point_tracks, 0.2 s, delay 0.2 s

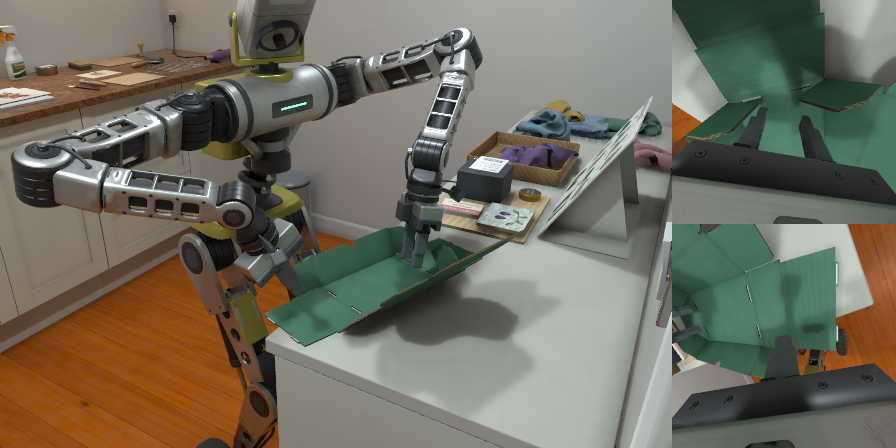R -72 114 1037, 42 69 59, -64 69 -35, 0. L 154 66 1167, -13 95 27, 24 30 -92, 45. Base. Camera 597, 1 -90 -43
0: (262.0, 241.8, 0.966)
1: (298.8, 282.8, 1.040)
2: (291.4, 290.9, 1.033)
10: (421.2, 198.6, 1.134)
11: (417.1, 261.8, 1.137)
12: (405.3, 250.4, 1.197)
base: (0.000, 0.000, 0.000)

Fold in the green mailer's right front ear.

0: (232.1, 245.3, 1.023)
1: (278.8, 273.0, 1.099)
2: (273.0, 281.9, 1.094)
10: (417.0, 206.5, 1.130)
11: (429.9, 271.8, 1.136)
12: (392.2, 252.9, 1.210)
